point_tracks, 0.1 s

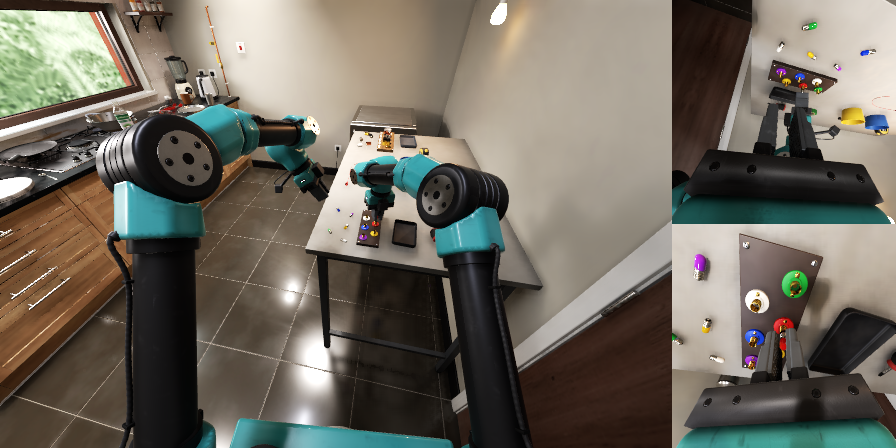R 154 -33 886, 0 76 66, 98 -13 15, 9. L -44 -97 753, 55 66 51, 8 -65 76, 17. Camera 615, 0 -75 -66
0: (380.0, 187.0, 0.807)
1: (372.2, 214.8, 0.884)
2: (379.7, 213.8, 0.888)
10: (297.9, 163.0, 0.691)
11: (322.1, 189.6, 0.767)
12: (320.7, 196.0, 0.739)

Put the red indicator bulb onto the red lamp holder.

0: (379.9, 188.0, 0.810)
1: (372.2, 215.6, 0.886)
2: (379.5, 214.6, 0.891)
10: (297.9, 163.0, 0.691)
11: (322.1, 189.6, 0.767)
12: (320.7, 196.1, 0.739)
